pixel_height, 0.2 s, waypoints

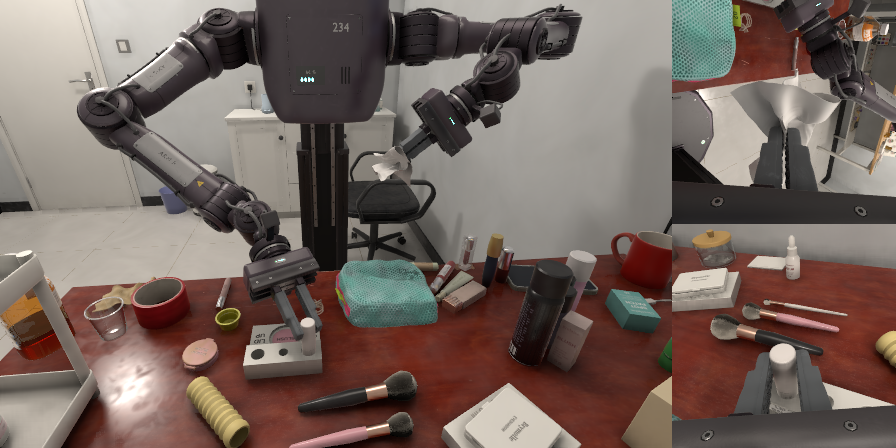R -46 358 371, 46 42 -78, -86 -1 -51, 20. L 115 170 607, -77 64 -6, -64 -77 -6, 3. Base. Camera 428, 0 45 89, 100 1 0

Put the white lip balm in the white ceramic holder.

R305327071500500500510 L397157258500500500503 B500500500
